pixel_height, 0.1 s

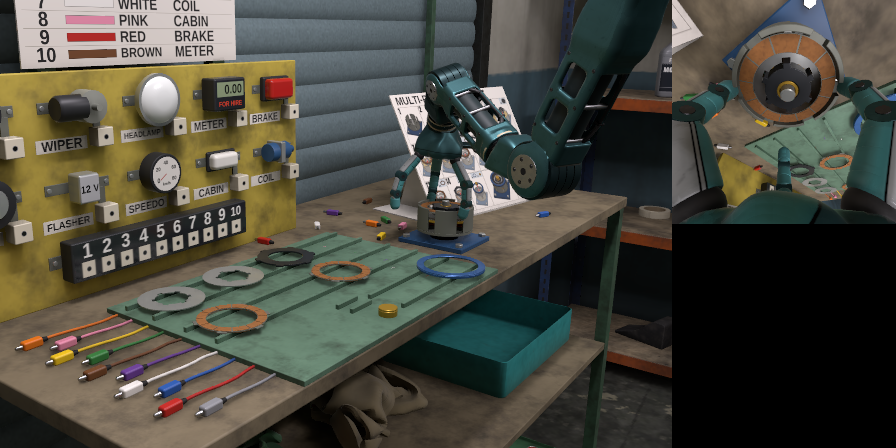R 187 336 1399, -11 99 -4, -17 -6 -98, 125, tips 0 -66 153, 63 37 152, -64 37 153. Base. Camera 414, 0 26 97, 100 -1 0

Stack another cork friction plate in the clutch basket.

R429206071500500500485t500508501i491495502m499500500
